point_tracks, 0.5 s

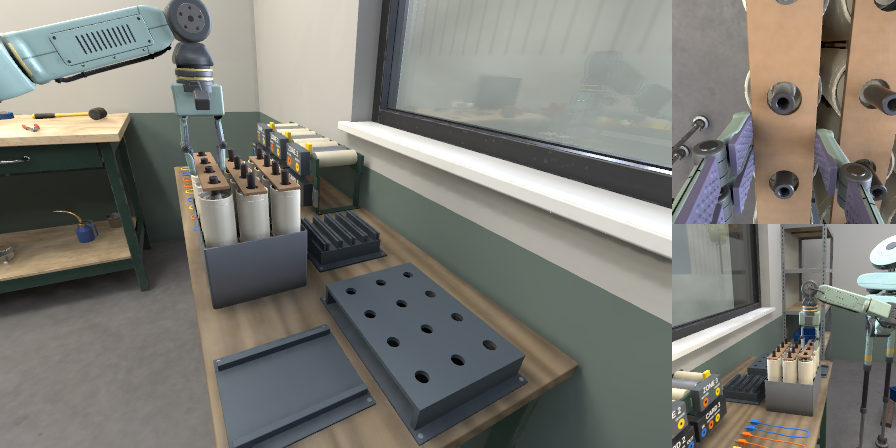R -265 -127 646, -5 90 44, 89 -16 42, 43. Base. Camera 403, 5 -90 -44
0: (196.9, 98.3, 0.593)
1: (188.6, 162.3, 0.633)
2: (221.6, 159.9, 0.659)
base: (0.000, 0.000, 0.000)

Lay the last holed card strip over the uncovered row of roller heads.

0: (197.9, 106.7, 0.600)
1: (185.6, 169.9, 0.636)
2: (226.0, 166.6, 0.669)
